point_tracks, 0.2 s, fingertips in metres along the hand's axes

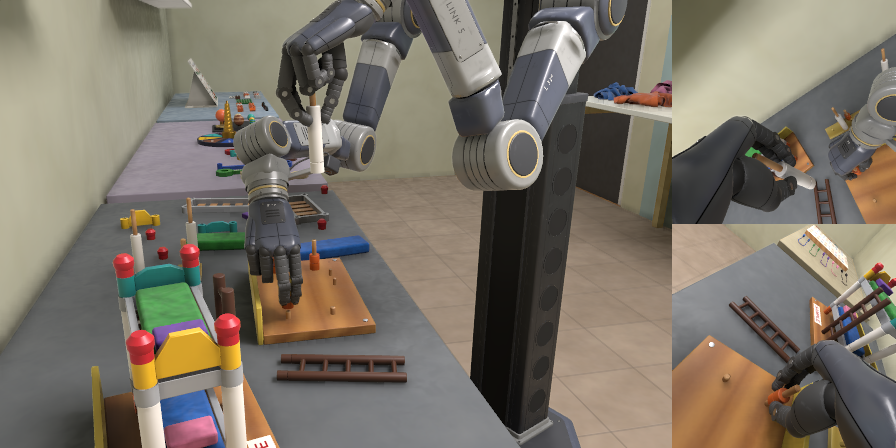R -71 101 863, 4 95 30, 18 28 -94, 11, tips 16 33 124, 23 58 126, 6 59 125, -11 43 56, -22 42 51. L -26 -139 737, 1 95 31, 95 -11 28, 9, tips 14 -35 124, 23 -59 125, 5 -60 125, -10 -43 56, -22 -42 50. Base. Camera 426, -1 -95 -32
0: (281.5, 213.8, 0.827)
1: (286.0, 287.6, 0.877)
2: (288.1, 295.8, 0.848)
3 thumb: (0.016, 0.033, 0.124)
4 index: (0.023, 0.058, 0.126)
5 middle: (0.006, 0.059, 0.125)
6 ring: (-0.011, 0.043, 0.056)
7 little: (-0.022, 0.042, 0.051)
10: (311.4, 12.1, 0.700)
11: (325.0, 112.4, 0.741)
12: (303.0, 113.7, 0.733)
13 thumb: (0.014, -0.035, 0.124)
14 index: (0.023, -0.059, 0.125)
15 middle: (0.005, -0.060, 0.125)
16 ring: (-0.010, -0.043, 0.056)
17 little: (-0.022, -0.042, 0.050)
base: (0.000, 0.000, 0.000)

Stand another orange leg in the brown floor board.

0: (279.8, 216.6, 0.829)
1: (286.3, 291.3, 0.874)
2: (287.7, 296.7, 0.855)
3 thumb: (0.016, 0.041, 0.121)
4 index: (0.022, 0.054, 0.124)
5 middle: (0.006, 0.055, 0.123)
6 ring: (-0.011, 0.043, 0.055)
7 little: (-0.022, 0.042, 0.050)
10: (311.3, 12.1, 0.700)
11: (321.6, 112.7, 0.740)
12: (306.3, 113.5, 0.734)
13 thumb: (0.016, -0.052, 0.118)
14 index: (0.022, -0.048, 0.122)
15 middle: (0.005, -0.051, 0.121)
16 ring: (-0.010, -0.042, 0.056)
